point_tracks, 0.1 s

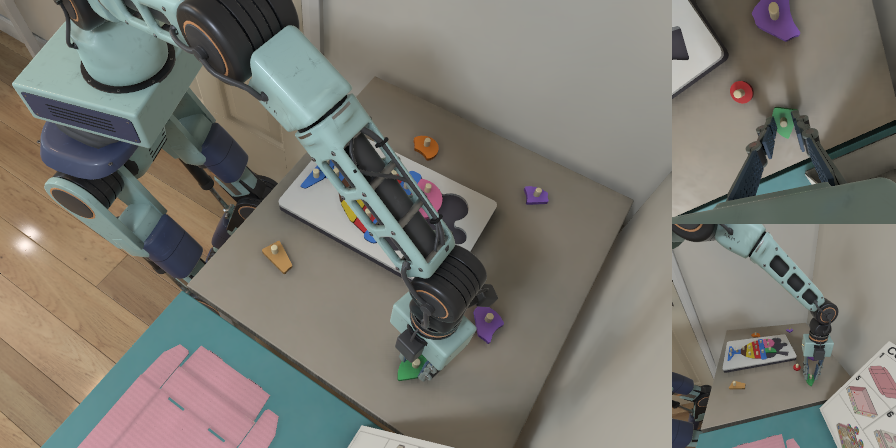R 127 212 871, 0 52 85, 67 64 -39, 29. Base. Camera 1634, 0 -52 -86
0: (427.2, 332.2, 0.769)
1: (405.3, 348.2, 0.881)
2: (428.3, 371.4, 0.862)
base: (0.000, 0.000, 0.000)

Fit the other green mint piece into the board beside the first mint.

0: (426.9, 332.9, 0.771)
1: (406.8, 350.4, 0.882)
2: (426.0, 369.9, 0.866)
